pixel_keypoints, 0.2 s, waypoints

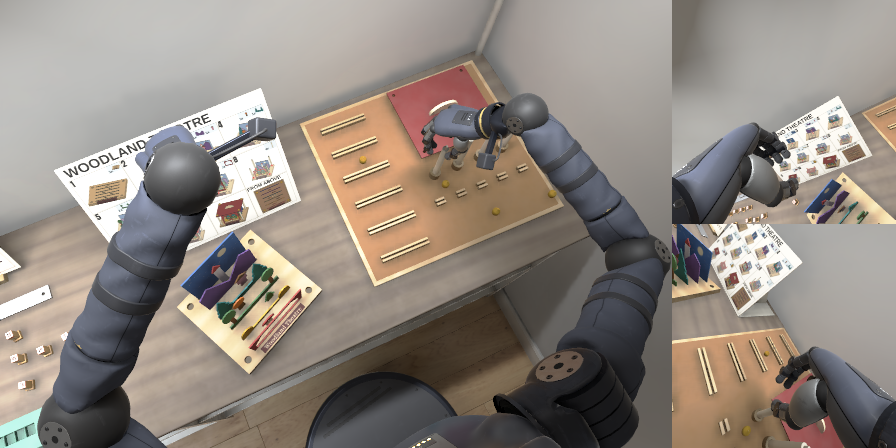R 221 -154 1019, -3 36 93, -86 -49 16, 23, tips 15 28 124, 23 65 126, 6 66 125, -10 40 66, -22 40 59. L -199 -70 701, 0 34 94, 56 78 -28, 30, tips 15 -24 124, 21 -69 126, 4 -69 125, -12 -70 122, -27 -72 109. Base. Camera 1083, 0 -33 -94

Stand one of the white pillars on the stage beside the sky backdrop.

R624333505620386506602373506t500500500i500500500m500500500r500500500l500500500 L336364500370444501356410499t500500500i500500500m500500500r500500500l500500500 B500500500
